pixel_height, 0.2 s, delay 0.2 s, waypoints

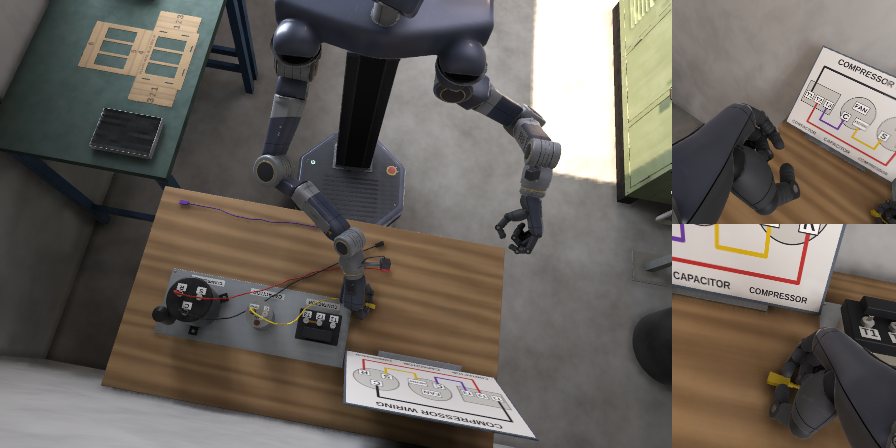R 162 1364 206, 45 88 -16, -32 0 -95, 2, tips 18 33 106, 18 57 108, 6 44 69, -10 40 62, -21 39 56. L 475 1097 325, -62 64 -45, -59 -1 80, 9, tips 17 -29 107, 18 -64 107, 7 -43 74, -10 -40 66, -21 -39 59. Base. Camera 1360, 5 95 32, 100 -5 0

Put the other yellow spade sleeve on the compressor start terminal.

R368305011500500500498t501509496i502491495m500500497r500502497l500501498 L503243264500500500501t500500500i500500500m500500500r500500500l501500500 B500499500
